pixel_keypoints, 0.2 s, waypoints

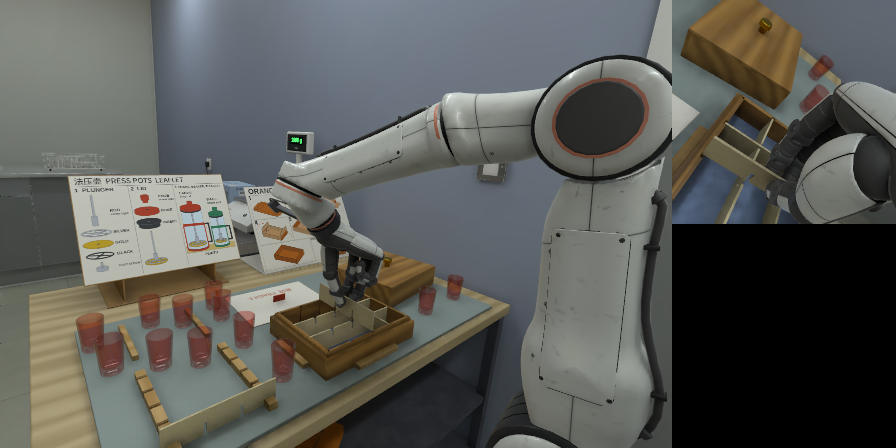R 19 162 758, -3 97 25, 76 -14 64, 0, tips 22 57 176, 34 76 177, 9 76 177, -14 60 80, -31 60 72. Base. Camera 1278, 6 -97 -23

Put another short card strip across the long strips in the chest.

R510537502504616502511612502t502516494i498492497m499492496r500500500l501499500 B500499500
